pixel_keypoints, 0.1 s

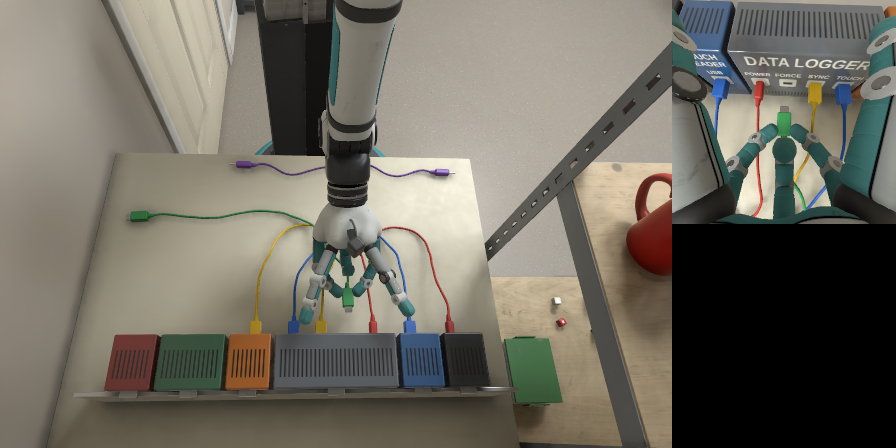R 19 106 705, 1 94 35, -65 -26 71, 91, tips 0 -125 123, 112 -36 129, 10 10 145, 13 -17 93, -13 -7 145. Base. Camera 756, 6 -43 -90

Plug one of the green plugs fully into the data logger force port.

R511510502530633507492597494t500500499i500500500m488490491r500500500l513507492 B500500500
